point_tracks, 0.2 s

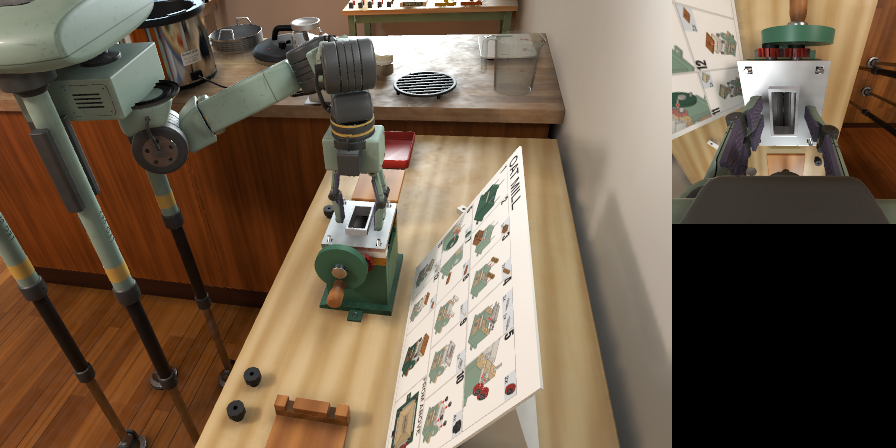R 39 -18 835, 9 80 60, -97 -7 24, 54. Base. Camera 645, -9 -80 -60
0: (353.6, 147.3, 0.763)
1: (380.9, 213.6, 0.826)
2: (336.7, 210.5, 0.844)
base: (0.000, 0.000, 0.000)

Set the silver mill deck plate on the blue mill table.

0: (353.6, 147.2, 0.763)
1: (371.5, 212.8, 0.830)
2: (345.8, 211.0, 0.840)
